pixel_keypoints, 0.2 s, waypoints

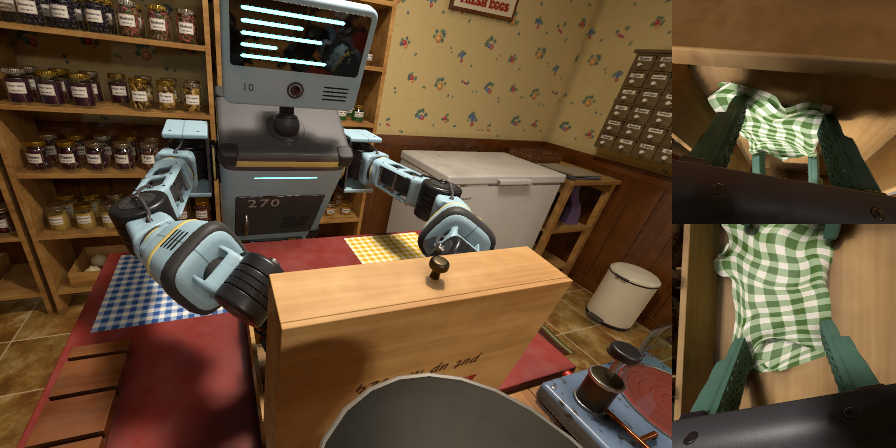R -31 222 540, 35 67 65, 52 44 -73, 57. L 68 216 575, -61 73 30, 11 46 -88, 59. Base. Camera 468, 11 -89 -45

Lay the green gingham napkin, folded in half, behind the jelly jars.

R449651507469676508493729502 L582619505541712507531660506
